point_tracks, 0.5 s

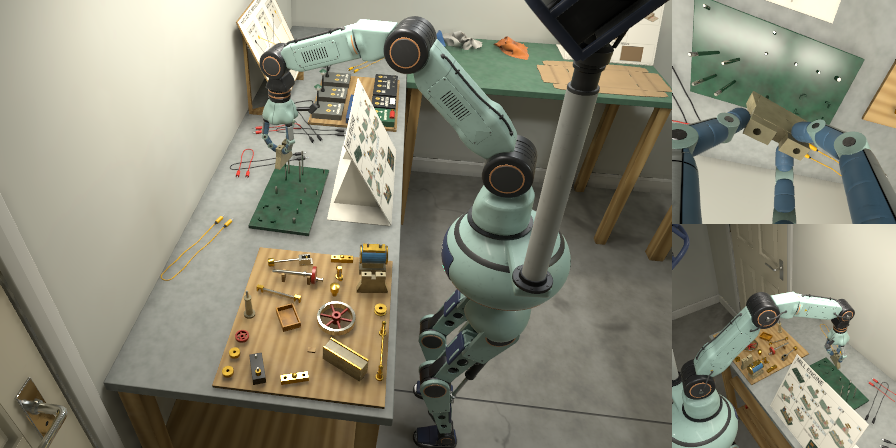R -154 -220 1470, -3 77 64, -36 59 -72, 34, tips 0 -43 146, 13 9 147, -13 8 146. Base. Camera 1853, 3 -76 -65
0: (279.2, 107.2, 1.393)
1: (285.0, 141.1, 1.490)
2: (276.7, 150.3, 1.451)
3: (0.000, -0.043, 0.146)
4: (0.013, 0.009, 0.147)
5: (-0.013, 0.008, 0.146)
base: (0.000, 0.000, 0.000)

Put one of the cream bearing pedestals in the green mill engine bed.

0: (282.7, 96.9, 1.489)
1: (285.7, 130.2, 1.581)
2: (282.5, 136.6, 1.551)
3: (0.000, -0.039, 0.145)
4: (-0.003, 0.005, 0.139)
5: (0.001, 0.006, 0.140)
